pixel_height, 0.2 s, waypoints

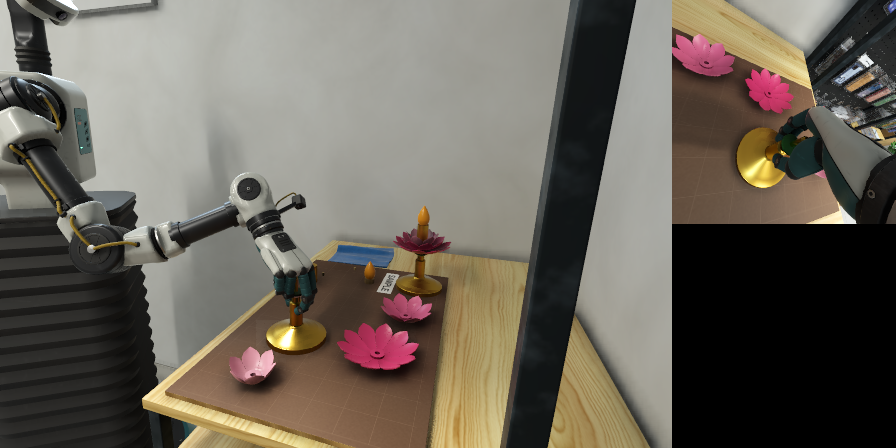R -72 325 640, 1 100 1, 72 1 -70, 17, tips 15 31 124, 24 63 125, 6 64 126, -10 42 56, -22 42 51. Base. Camera 407, 0 26 97, 100 -1 0

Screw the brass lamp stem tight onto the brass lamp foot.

R295302081499560501485t500509498i499494498m500493498r500500500l501499501 B500500500
